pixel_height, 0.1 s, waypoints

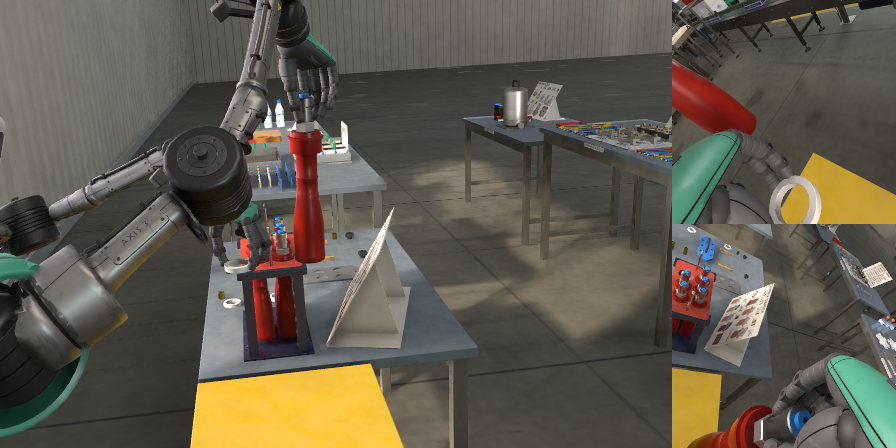R -62 137 1136, 1 100 0, 36 0 93, 20, tips 15 30 124, 21 65 125, 4 65 125, -12 61 122, -27 63 109. L -197 396 1159, 0 100 0, -93 0 36, 44, tips 16 -17 124, 24 -77 126, 6 -76 124, -10 -43 56, -22 -42 51. Base. Camera 799, -2 28 96, 100 5 0

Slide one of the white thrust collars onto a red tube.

R302112662500501500485t503522492i499484494m501493498r500501500l500501500 L238259403500500500485t499483497i499507498m500508498r500501500l501501501 B516614388
